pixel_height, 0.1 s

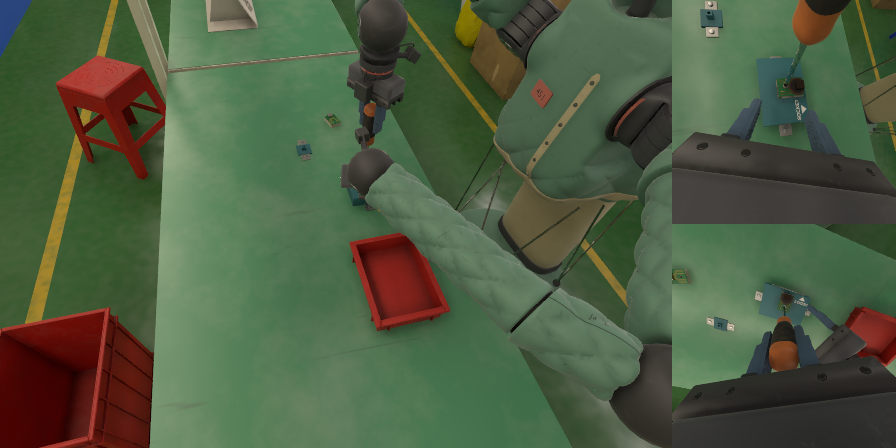R 88 515 677, 0 100 1, 70 1 -72, 29. L 85 643 624, 5 77 64, 100 0 -7, 62. Camera 718, 2 79 61, 100 -2 0

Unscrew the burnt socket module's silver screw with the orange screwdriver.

R370122200499447499471
